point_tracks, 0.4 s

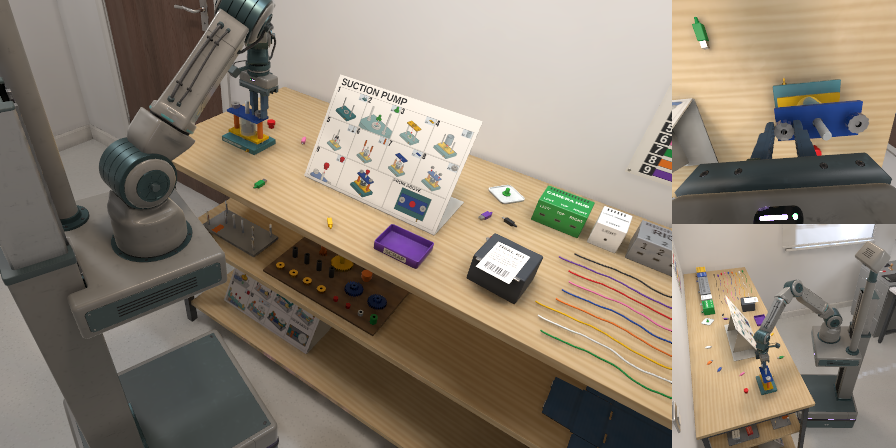R -229 -334 1419, -7 79 61, -81 -41 43, 26. Base. Camera 751, 7 -78 -62
0: (257.4, 72.0, 1.346)
1: (264.2, 113.8, 1.409)
2: (252.9, 109.1, 1.429)
base: (0.000, 0.000, 0.000)

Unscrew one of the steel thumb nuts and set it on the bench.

0: (257.8, 72.5, 1.346)
1: (261.9, 112.4, 1.418)
2: (255.5, 111.3, 1.421)
